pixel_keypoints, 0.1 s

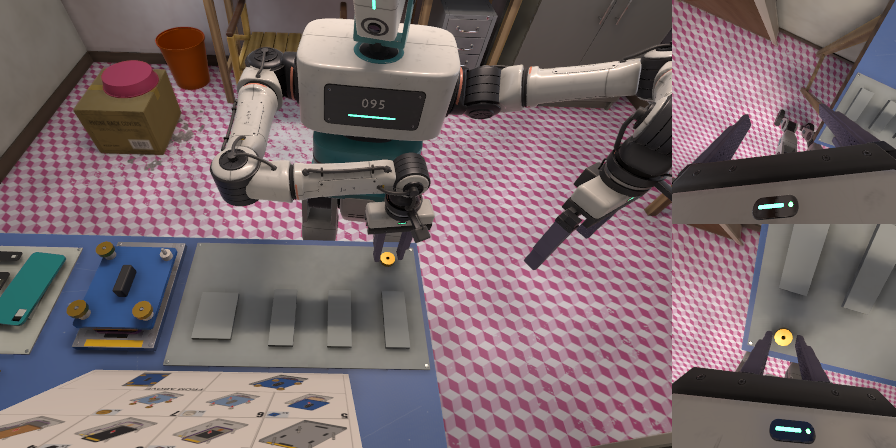R 121 70 839, -3 60 80, -99 7 -9, 44. L 400 37 645, -3 60 80, -87 38 -31, 128. Base. Camera 743, 3 -60 -80

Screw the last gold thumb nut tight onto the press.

R560498503 L764465500 B500500500
